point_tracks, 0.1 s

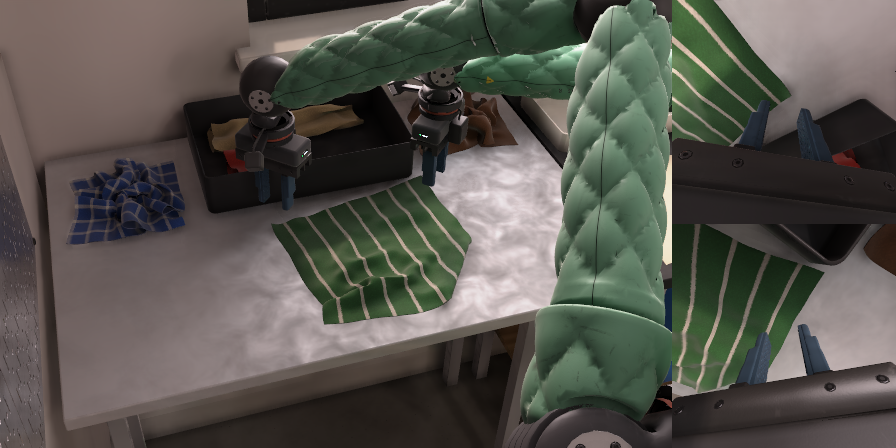R 163 -88 1425, 1 76 65, 47 -58 67, 33. L -97 -43 1379, 0 75 66, -88 -31 35, 33. Camera 943, 0 -75 -66
0: (438.2, 109.6, 1.346)
1: (426.5, 178.8, 1.407)
2: (439.1, 161.8, 1.442)
10: (271.6, 135.1, 1.300)
11: (261.1, 191.2, 1.388)
12: (289.4, 201.0, 1.370)

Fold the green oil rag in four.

0: (437.2, 109.6, 1.351)
1: (425.7, 178.6, 1.412)
2: (438.2, 161.6, 1.447)
10: (271.6, 136.1, 1.301)
11: (261.1, 192.2, 1.389)
12: (289.5, 201.8, 1.371)
